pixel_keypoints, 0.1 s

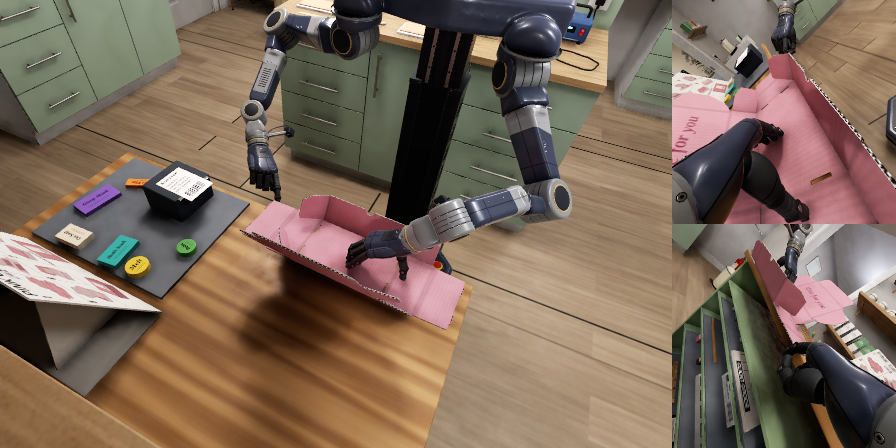R -198 -81 1134, -12 93 35, 43 36 -83, 0, tips 33 78 95, 29 110 121, 6 40 64, -10 38 59, -22 37 55. L 96 98 917, -10 73 68, 92 33 -22, 96, tips 15 14 121, 21 -106 124, 4 -107 125, -13 -107 122, -28 -103 103. Base. Camera 1609, 4 -68 -73

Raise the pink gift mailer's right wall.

R431399493428460494430463494t500501500i500500500m500500500r500499500l501500501 L549513512562579513519555512t496493501i500500500m504509502r499501500l499499500 B500500500
